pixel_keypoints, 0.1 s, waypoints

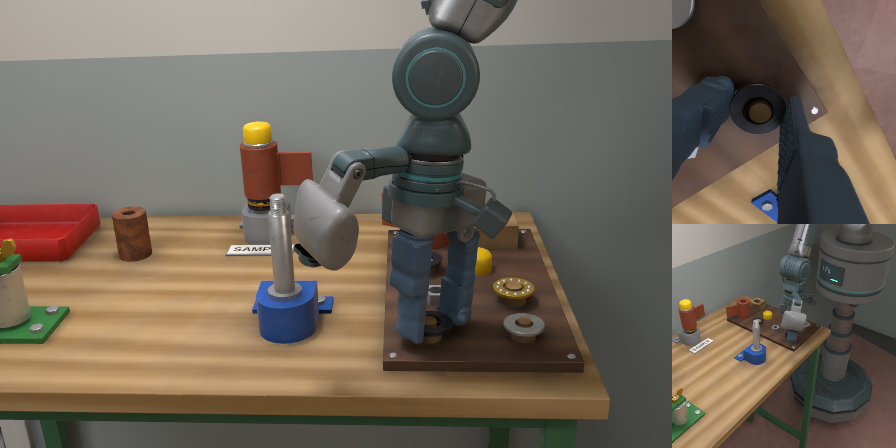R 78 100 730, -4 94 33, -82 16 -54, 42. Camera 399, -5 -92 -39

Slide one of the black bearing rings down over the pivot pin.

R565383481575555478535570485
